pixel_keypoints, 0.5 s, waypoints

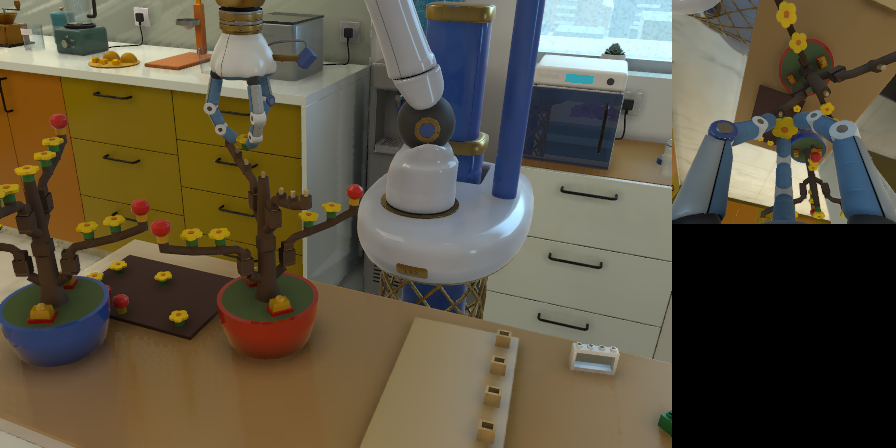R -132 -132 908, -2 89 46, -53 38 -76, 23, tips 0 -19 146, 18 10 146, -17 10 146. Base. Camera 585, 1 -91 -42

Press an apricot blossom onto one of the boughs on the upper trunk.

R407249505416367498405375511t500519490i474486484m525487483 B500500500
